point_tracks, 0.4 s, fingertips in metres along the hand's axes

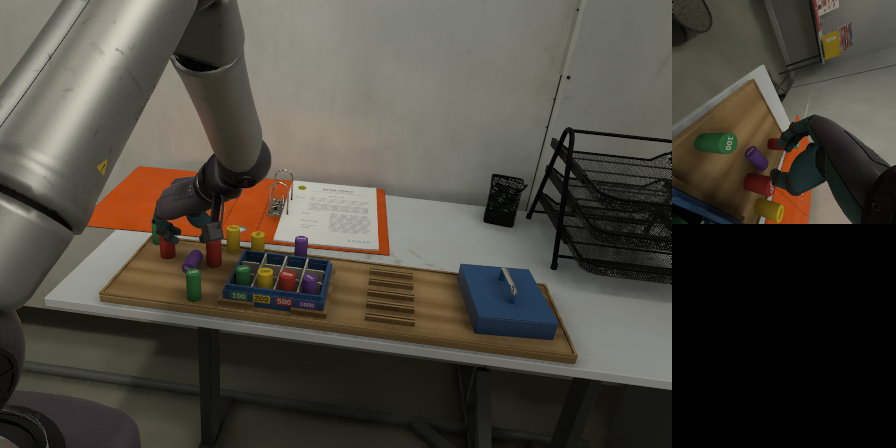R -252 20 943, -4 53 85, -99 -11 2, 33, tips 15 23 124, 24 71 125, 6 71 125, -10 40 66, -21 39 60. Base. Camera 538, 8 -89 -44
0: (173.4, 194.2, 0.842)
1: (203.5, 236.3, 0.943)
2: (172.7, 232.9, 0.944)
3 thumb: (0.015, 0.023, 0.124)
4 index: (0.024, 0.071, 0.125)
5 middle: (0.006, 0.071, 0.125)
6 ring: (-0.010, 0.040, 0.066)
7 little: (-0.021, 0.039, 0.060)
base: (0.000, 0.000, 0.000)

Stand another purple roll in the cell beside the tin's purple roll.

0: (174.0, 206.7, 0.851)
1: (203.8, 247.2, 0.951)
2: (173.2, 243.8, 0.953)
5 middle: (0.006, 0.072, 0.125)
